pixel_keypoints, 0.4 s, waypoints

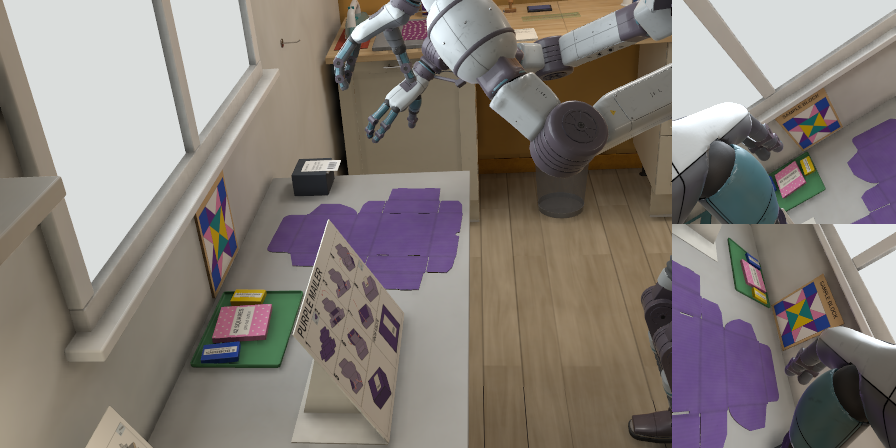R 162 -265 2252, -21 69 69, -78 31 -55, 119, tips 21 -14 152, 30 130 154, 6 130 154. L 90 -319 1751, 11 87 48, 98 -3 -17, 119, tips 22 14 152, 30 -130 154, 6 -130 154. Base. Camera 1941, -11 -87 -48

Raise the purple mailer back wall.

R563319516590360500547387523t500500500i500500500m500500500 L535199500 B500500500
